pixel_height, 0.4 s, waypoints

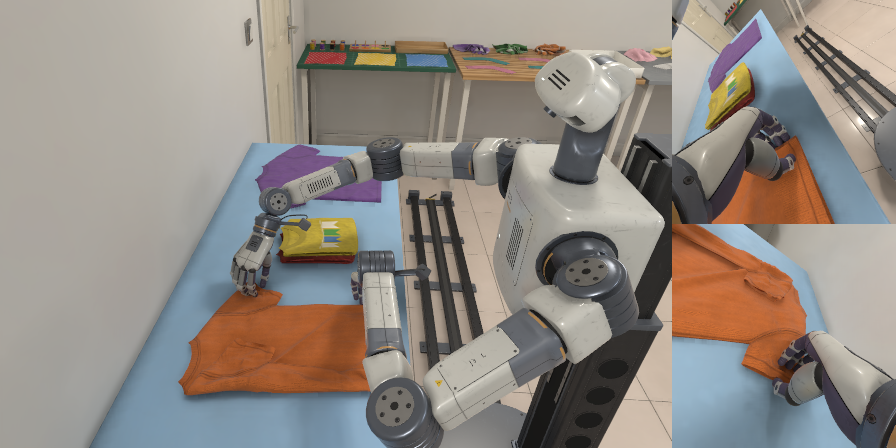R -192 802 930, -2 100 -4, -50 -5 -87, 23, tips 16 31 123, 21 67 125, 4 69 125, -13 69 122, -28 71 109. L 96 801 861, 0 100 -3, 2 -3 -100, 22, tips 16 -31 123, 21 -68 125, 4 -68 125, -13 -66 122, -28 -68 109. Base. Camera 816, 0 55 84, 100 -1 0

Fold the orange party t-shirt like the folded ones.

R256288012500500500484t500510498i500493499m500495500r500493500l501495500 L373308013498500500484t500491498i500508499m500505499r500503500l500503500 B500499500
